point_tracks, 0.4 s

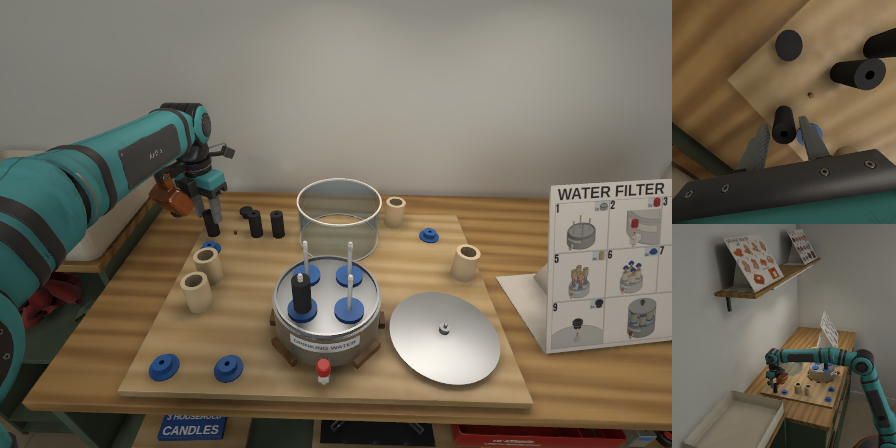R -303 -22 843, 0 79 61, 89 28 -36, 41. Camera 573, 1 -79 -61
0: (196.2, 169.3, 0.770)
1: (198.5, 210.3, 0.854)
2: (218.1, 217.1, 0.832)

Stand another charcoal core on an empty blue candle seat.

0: (196.5, 170.5, 0.772)
1: (202.0, 212.4, 0.852)
2: (215.2, 217.0, 0.837)
